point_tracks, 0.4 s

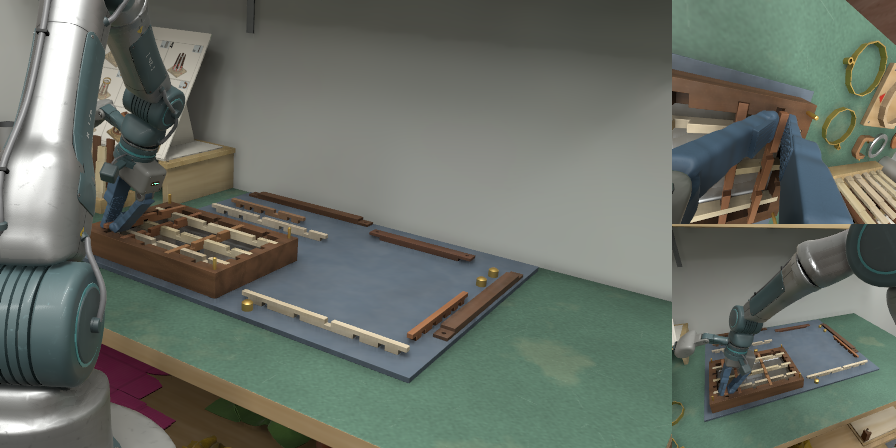R -397 -3 1311, -41 79 45, -73 -58 36, 9. Base. Camera 506, 6 -95 -32
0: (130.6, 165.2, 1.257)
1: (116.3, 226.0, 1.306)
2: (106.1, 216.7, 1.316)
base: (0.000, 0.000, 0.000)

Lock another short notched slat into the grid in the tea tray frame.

0: (130.7, 165.0, 1.257)
1: (119.0, 228.3, 1.303)
2: (103.6, 214.0, 1.319)
